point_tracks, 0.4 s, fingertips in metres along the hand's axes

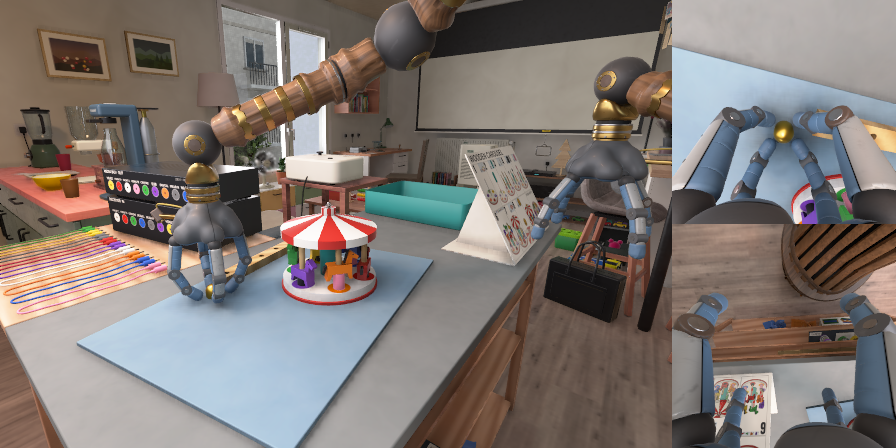R 518 14 714, 1 96 28, -100 1 -3, 195, tips 0 -110 179, 109 0 179, 0 109 179, -109 0 179. L -245 128 706, 1 96 28, -50 -24 83, 42, tips 0 31 179, 31 0 179, 0 -31 179, -30 0 179. Base. Camera 346, 0 -96 -28
0: (602.3, 170.5, 0.681)
1: (642.1, 228.9, 0.717)
2: (538.0, 230.6, 0.712)
3 thumb: (0.000, -0.110, 0.179)
4 index: (0.109, 0.000, 0.179)
5 middle: (0.000, 0.109, 0.179)
6 ring: (-0.109, 0.000, 0.179)
10: (206.4, 229.8, 0.673)
11: (209.7, 281.1, 0.732)
12: (216.3, 293.1, 0.680)
13 thumb: (0.000, 0.031, 0.179)
14 index: (0.031, 0.000, 0.179)
15 middle: (0.000, -0.031, 0.179)
16 ring: (-0.030, 0.000, 0.179)
base: (0.000, 0.000, 0.000)

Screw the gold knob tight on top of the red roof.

0: (602.3, 170.5, 0.681)
1: (642.0, 228.9, 0.717)
2: (538.0, 230.6, 0.712)
10: (206.3, 229.5, 0.672)
11: (210.3, 282.1, 0.726)
12: (215.5, 291.5, 0.686)
13 thumb: (0.000, 0.023, 0.179)
14 index: (0.023, 0.000, 0.179)
15 middle: (0.000, -0.023, 0.179)
16 ring: (-0.023, 0.000, 0.179)
